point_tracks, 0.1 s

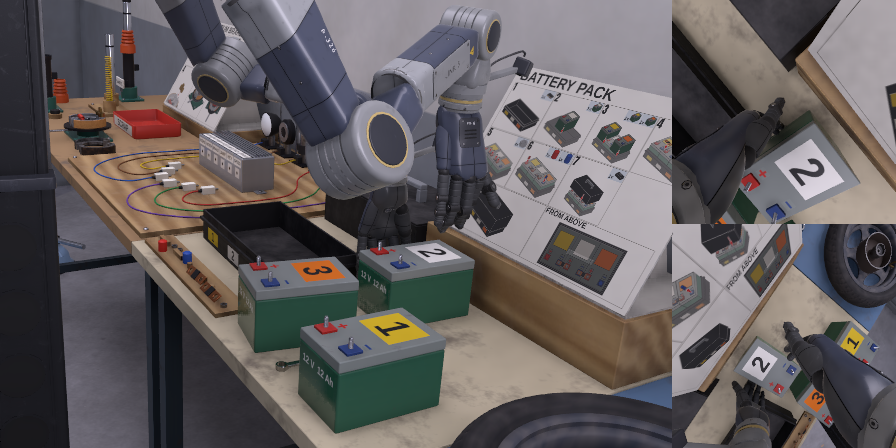R 158 -52 1179, -34 52 78, 31 85 -43, 0, tips 55 103 75, 21 105 124, 7 94 127, -13 110 121, -37 116 93. L 118 69 1269, 31 87 -40, 35 -49 -80, 0, tips 56 -104 75, 21 -103 125, 6 -100 126, -12 -102 124, -37 -116 93. Base. Camera 534, 6 -94 -32
0: (480.4, 139.0, 1.085)
1: (439.1, 182.5, 1.184)
2: (444.1, 193.7, 1.175)
3: (0.055, 0.103, 0.075)
4: (0.021, 0.105, 0.124)
5: (0.007, 0.094, 0.127)
6: (-0.013, 0.110, 0.121)
7: (-0.037, 0.116, 0.093)
10: (384.0, 201.8, 1.317)
11: (411.7, 263.4, 1.261)
12: (406.4, 269.0, 1.277)
13: (0.056, -0.104, 0.075)
14: (0.021, -0.103, 0.125)
15: (0.006, -0.100, 0.126)
16: (-0.012, -0.102, 0.124)
17: (-0.037, -0.116, 0.093)
base: (0.000, 0.000, 0.000)

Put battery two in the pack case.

0: (480.6, 139.3, 1.085)
1: (439.2, 182.9, 1.184)
2: (444.3, 194.1, 1.175)
5: (0.007, 0.094, 0.128)
10: (383.4, 192.8, 1.315)
11: (410.5, 254.7, 1.260)
12: (405.1, 260.3, 1.276)
14: (0.022, -0.110, 0.123)
15: (0.006, -0.097, 0.127)
16: (-0.013, -0.109, 0.121)
